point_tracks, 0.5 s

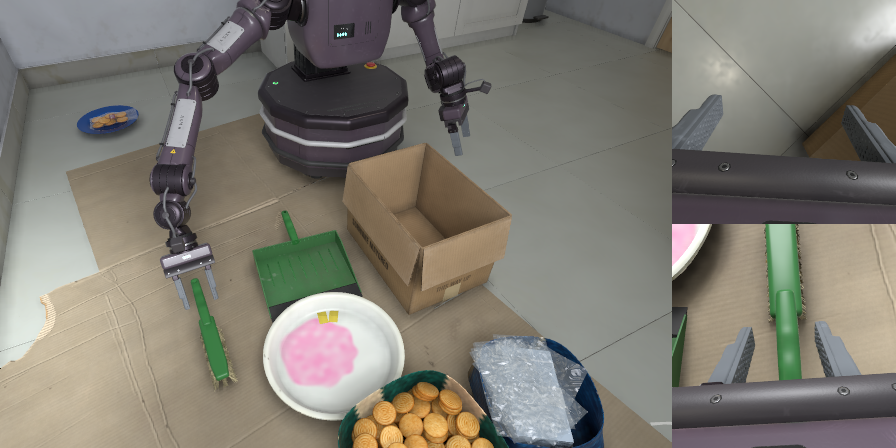R -316 175 982, 27 96 13, -90 29 -32, 55. L 368 -240 1226, 33 81 49, -40 59 -70, 110. Camera 888, 0 -74 -68
0: (183.8, 249.3, 0.967)
1: (215.6, 292.5, 0.994)
2: (183.4, 303.7, 0.970)
10: (453.6, 101.6, 1.167)
11: (457.0, 151.1, 1.181)
12: (465.4, 130.9, 1.272)

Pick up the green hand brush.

0: (186.4, 257.3, 0.984)
1: (217.5, 299.6, 1.011)
2: (185.9, 310.7, 0.987)
